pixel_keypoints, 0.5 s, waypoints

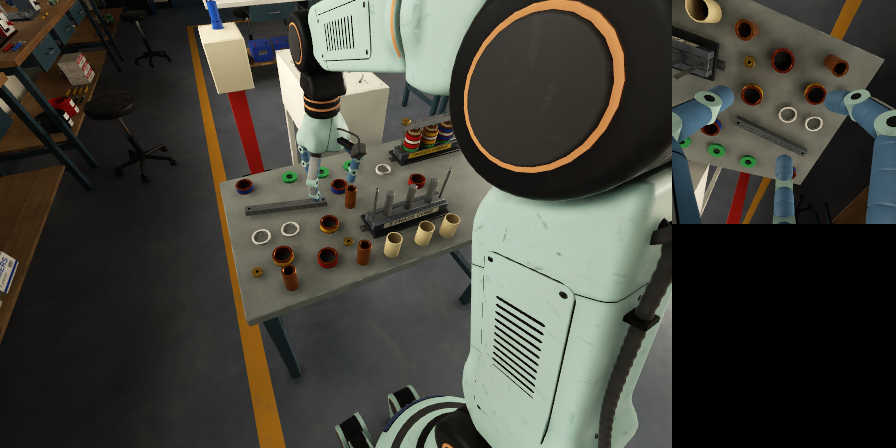R -23 -91 578, 0 66 75, -98 16 -14, 84, tips 0 -55 147, 41 24 147, -41 24 147. Base. Camera 679, 0 -65 -76

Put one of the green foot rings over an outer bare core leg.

R492361713506424673479426695t500522498i477486495m523486495
